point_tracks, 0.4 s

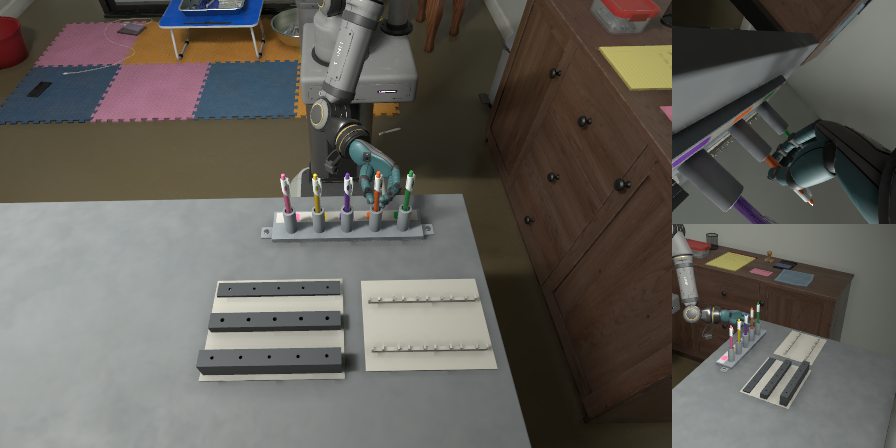R 69 -42 691, -14 79 -59, 99 10 -9, 5, tips 13 30 105, 20 49 106, 6 48 106. Base. Camera 602, -2 -62 -79
0: (381.1, 148.5, 0.762)
1: (368.3, 197.0, 0.692)
2: (383.5, 198.5, 0.690)
3: (0.013, 0.030, 0.105)
4: (0.020, 0.049, 0.106)
5: (0.006, 0.048, 0.106)
base: (0.000, 0.000, 0.000)

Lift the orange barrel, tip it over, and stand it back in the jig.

0: (381.0, 148.5, 0.762)
1: (367.1, 196.9, 0.692)
2: (384.7, 198.6, 0.689)
3: (0.012, 0.028, 0.105)
4: (0.020, 0.051, 0.106)
5: (0.006, 0.050, 0.105)
